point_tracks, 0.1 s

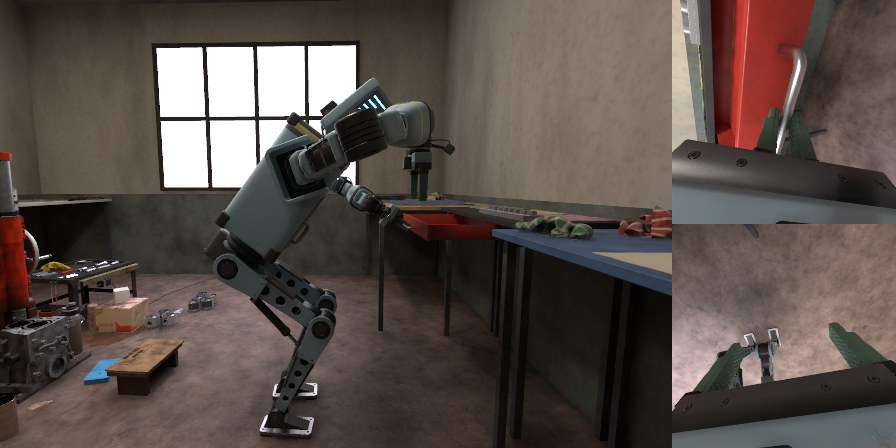R 239 -82 975, 0 99 11, -2 11 -99, 110. L 336 14 1588, 85 52 4, -52 84 10, 14. Base. Camera 921, 0 -99 -11
0: (418.1, 153.2, 0.961)
1: (412.4, 194.4, 1.039)
2: (422.2, 195.7, 0.910)
10: (384.4, 212.7, 1.583)
11: (403.7, 228.9, 1.590)
12: (407.6, 222.9, 1.586)
base: (0.000, 0.000, 0.000)

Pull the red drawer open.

0: (417.6, 153.1, 0.962)
1: (412.0, 194.4, 1.040)
2: (421.8, 195.6, 0.910)
10: (383.4, 212.5, 1.582)
11: (401.2, 231.1, 1.590)
12: (408.1, 220.6, 1.584)
